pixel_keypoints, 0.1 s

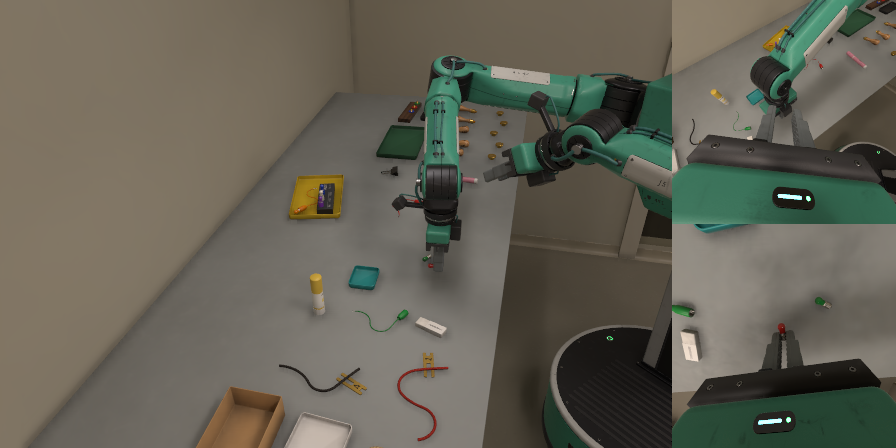R 229 89 1274, 7 83 55, 24 -55 80, 8. L 302 -92 1070, -47 21 86, 86 -12 50, 24. Camera 832, -7 -83 -55

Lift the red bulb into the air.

R601472493599546492602538486 L709395500
